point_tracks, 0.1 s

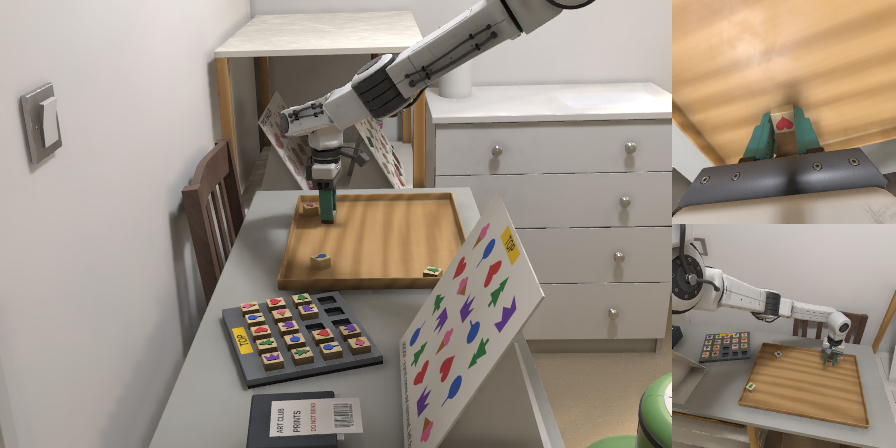R -17 -29 1842, 3 93 36, -19 36 -91, 29. Base. Camera 660, -3 -93 -36
0: (325.6, 160.7, 1.799)
1: (329.6, 207.0, 1.865)
2: (325.4, 214.2, 1.820)
base: (0.000, 0.000, 0.000)

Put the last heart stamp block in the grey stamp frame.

0: (325.4, 157.9, 1.797)
1: (328.2, 206.4, 1.849)
2: (326.5, 209.4, 1.831)
